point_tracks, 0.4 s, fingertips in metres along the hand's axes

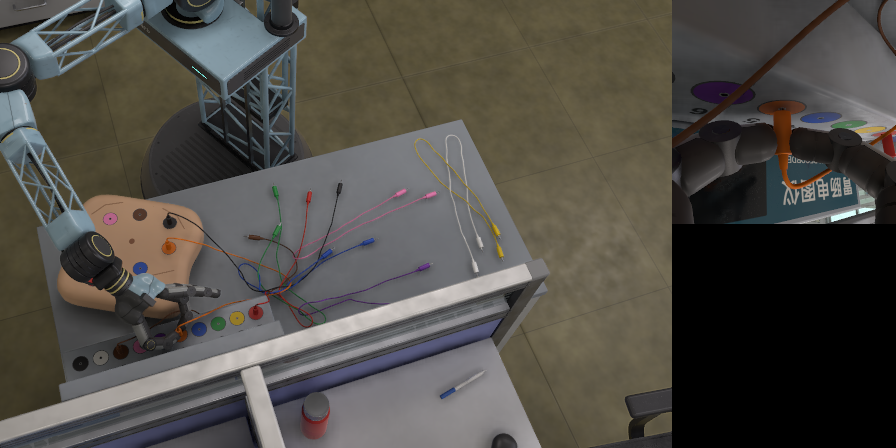R -348 244 1769, 60 63 48, 52 -77 37, 6, tips 0 -16 158, 30 111 167, 0 13 159, -30 112 167. Base. Camera 1811, 6 -48 -88
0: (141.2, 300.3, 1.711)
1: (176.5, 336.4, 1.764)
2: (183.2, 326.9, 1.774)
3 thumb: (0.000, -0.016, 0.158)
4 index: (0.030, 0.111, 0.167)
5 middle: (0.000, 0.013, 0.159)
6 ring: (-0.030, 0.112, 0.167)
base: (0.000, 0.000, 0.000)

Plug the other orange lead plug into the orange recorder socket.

0: (142.0, 302.2, 1.722)
1: (177.9, 336.8, 1.777)
2: (183.1, 329.5, 1.785)
3 thumb: (0.000, 0.002, 0.146)
4 index: (0.030, 0.098, 0.174)
5 middle: (0.000, -0.013, 0.143)
6 ring: (-0.030, 0.099, 0.175)
